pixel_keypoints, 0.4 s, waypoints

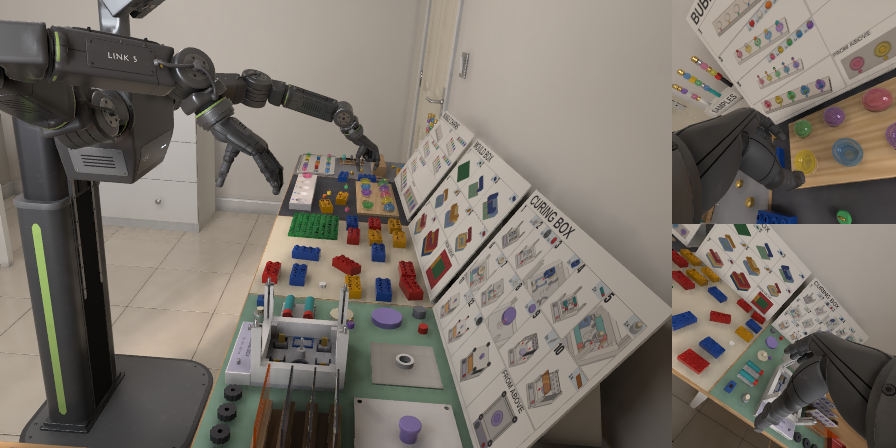R -151 -69 885, -8 93 37, 100 8 1, 81, tips 13 -10 103, 18 89 104, 3 90 105, -11 90 102, -24 88 86. L 105 -192 1735, -8 93 36, -93 6 -35, 31, tips 13 -10 104, 13 -69 105, 5 -36 62, -8 -34 55, -18 -33 50. Base. Camera 515, 8 -93 -36

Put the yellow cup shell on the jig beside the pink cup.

R413335500383436500441443500 L532381509521433508536431510t500500500i499499501m500500500r500500500l500500500 B500500500
